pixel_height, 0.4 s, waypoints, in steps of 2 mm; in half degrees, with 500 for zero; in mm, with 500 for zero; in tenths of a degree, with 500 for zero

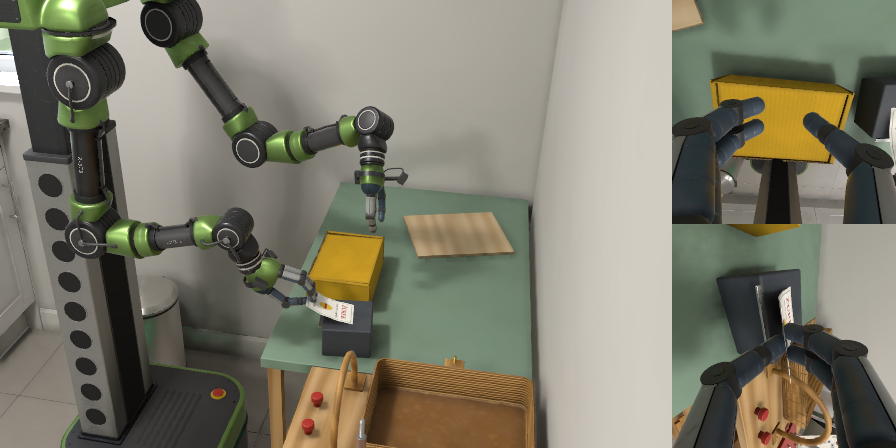R -55 989 1421, 87 48 -7, 48 -88 -3, 0, tips 0 -6 144, 12 7 146, -12 8 146. L 100 912 1640, 8 100 -2, -21 0 -98, 36, tips 0 27 146, 12 -26 146, -12 -26 146. Base. Camera 1905, 0 49 87, 100 -1 0

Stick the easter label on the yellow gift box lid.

R306280480499500483501t500505497i500494498m500496498 L374220497500500500501t500500500i500500500m500500500 B500500500
